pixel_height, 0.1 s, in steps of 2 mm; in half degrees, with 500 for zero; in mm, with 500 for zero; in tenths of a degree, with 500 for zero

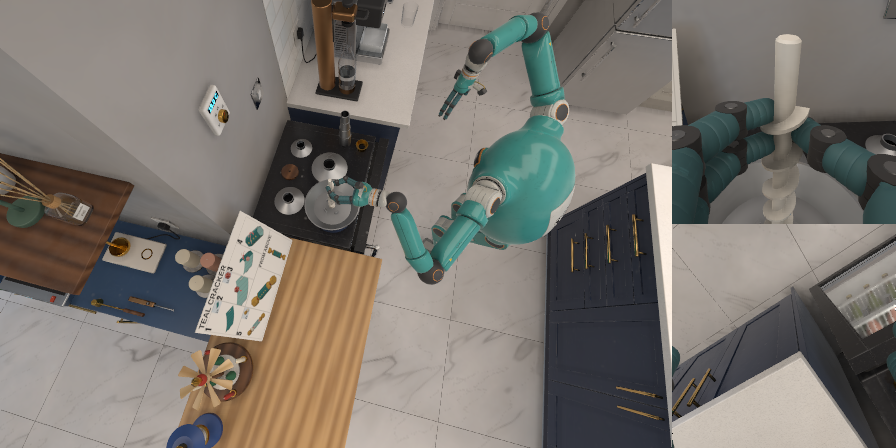R 443 982 836, 0 100 0, -69 0 -72, 126, tips 0 -75 146, 12 74 147, -12 74 147. L -41 973 473, -92 19 34, 35 0 94, 7, tips 0 12 145, 12 -12 147, -12 -12 147. Base. Camera 2135, -3 95 33, 100 3 0

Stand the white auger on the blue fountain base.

R454102576 L331186580500495499493t500492496i500508497m500508497
